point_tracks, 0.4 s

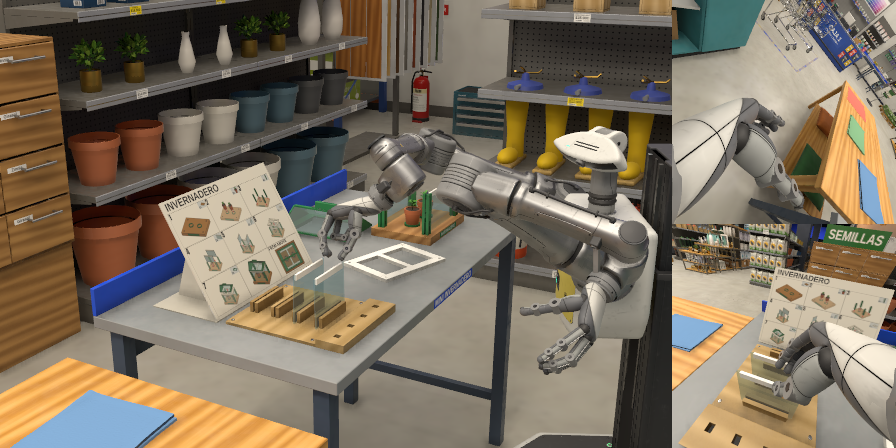R -3 64 1992, -28 96 -5, -87 -22 45, 20, tips 16 33 134, 25 68 136, 7 69 135, -11 43 72. L 363 200 1607, -93 33 15, -13 -69 71, 104, tips 9 10 133, 25 -112 135, 6 -113 135, -11 -113 131. Base. Camera 865, -1 -95 -32
0: (348.4, 200.3, 1.999)
1: (341.4, 253.3, 1.983)
2: (326.2, 249.1, 2.001)
3: (0.016, 0.033, 0.134)
4: (0.025, 0.068, 0.136)
5: (0.007, 0.069, 0.135)
6: (-0.011, 0.043, 0.072)
10: (598.8, 311.9, 1.589)
11: (524.8, 307.1, 1.651)
12: (544.8, 360.2, 1.563)
13: (0.009, 0.010, 0.133)
14: (0.025, -0.112, 0.135)
15: (0.006, -0.113, 0.135)
16: (-0.011, -0.113, 0.131)
base: (0.000, 0.000, 0.000)

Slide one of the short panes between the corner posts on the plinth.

0: (347.5, 203.1, 1.999)
1: (340.5, 256.1, 1.984)
2: (325.3, 251.9, 2.002)
3: (0.015, 0.032, 0.134)
4: (0.025, 0.069, 0.136)
10: (598.8, 311.8, 1.589)
11: (524.8, 307.0, 1.651)
12: (544.8, 360.0, 1.563)
